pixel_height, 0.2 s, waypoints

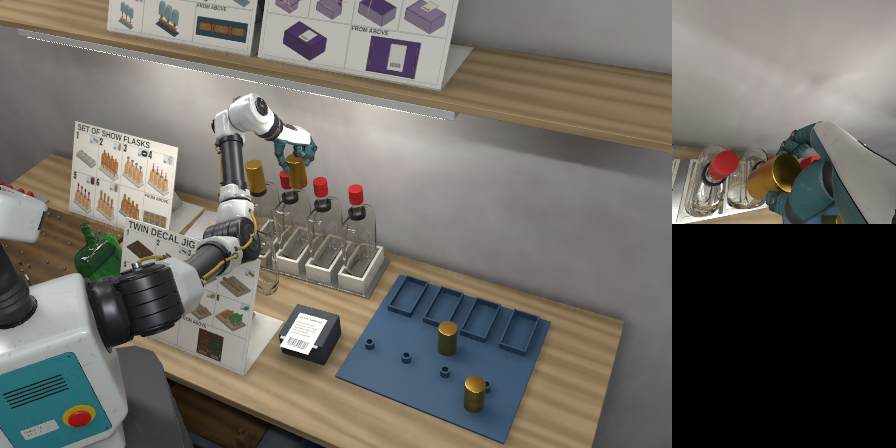R -177 955 1366, 0 100 -1, 83 1 56, 38, tips 15 20 124, 24 73 125, 6 73 125, -10 42 56, -22 42 51. Base. Camera 1328, -5 65 76, 100 8 0

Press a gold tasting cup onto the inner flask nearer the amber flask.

R287150385501489500485t503537487i498480495m500481493r500500500l501500500 B500500500
